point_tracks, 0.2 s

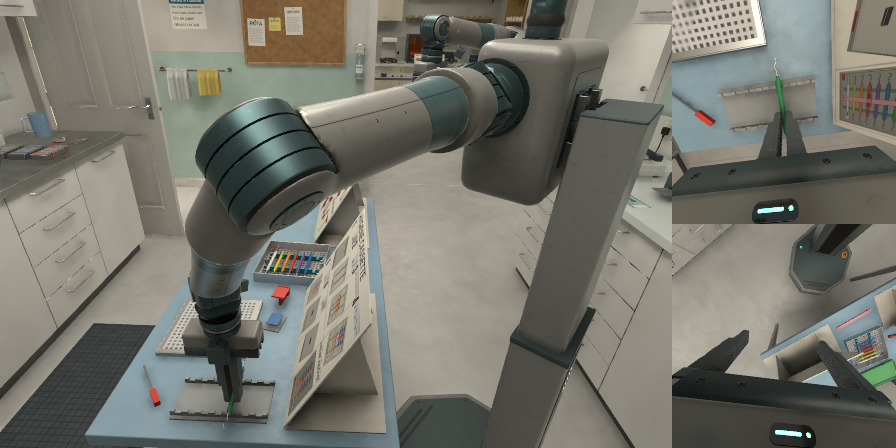R 292 -351 1283, -1 89 46, -67 34 -66, 128. L -197 324 755, -1 89 46, 100 3 -3, 8. Base. Camera 682, 1 -89 -46
0: (428.8, 76.6, 1.228)
1: (435.8, 112.2, 1.332)
2: (412.2, 119.2, 1.234)
10: (224.7, 345.6, 0.699)
11: (239.4, 392.3, 0.754)
12: (225.0, 391.7, 0.755)
base: (0.000, 0.000, 0.000)

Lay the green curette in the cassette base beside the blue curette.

0: (429.1, 76.5, 1.228)
1: (436.0, 112.2, 1.332)
2: (412.5, 119.1, 1.234)
10: (231.4, 314.8, 0.711)
11: (243.4, 362.8, 0.767)
12: (233.2, 362.4, 0.767)
base: (0.000, 0.000, -0.001)
